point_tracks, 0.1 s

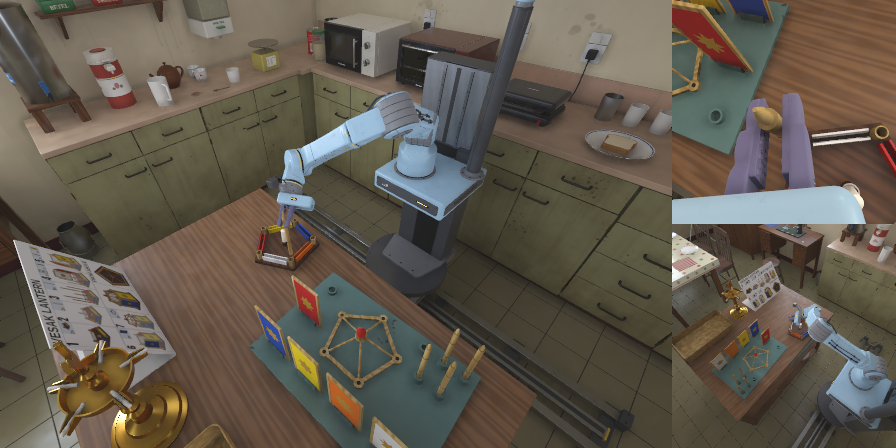R -157 -4 935, -22 95 -23, -96 -16 22, 11. Base. Camera 843, -3 -73 -69
0: (291.4, 183.7, 0.963)
1: (286.1, 222.4, 0.932)
2: (276.4, 220.7, 0.938)
base: (0.000, 0.000, 0.000)

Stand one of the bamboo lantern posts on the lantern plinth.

0: (291.3, 186.5, 0.973)
1: (284.2, 224.6, 0.943)
2: (277.9, 223.4, 0.947)
